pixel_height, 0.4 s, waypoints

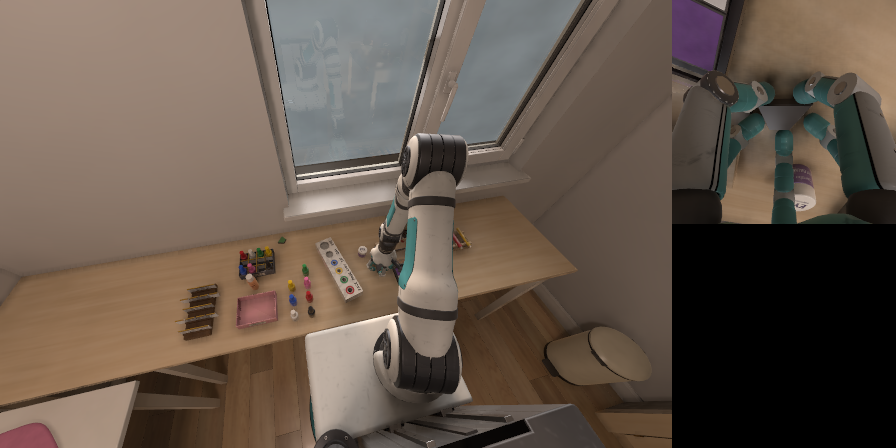R 195 893 484, 0 100 0, -95 0 31, 38, tips 0 -27 146, 26 -9 146, 16 22 146, -16 22 147, -26 -8 146. Base. Camera 908, 0 77 63, 100 0 0

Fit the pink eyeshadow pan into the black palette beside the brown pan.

R379266014500500500478t500504500i495502500m496495500r503495500l505502500 B500500500
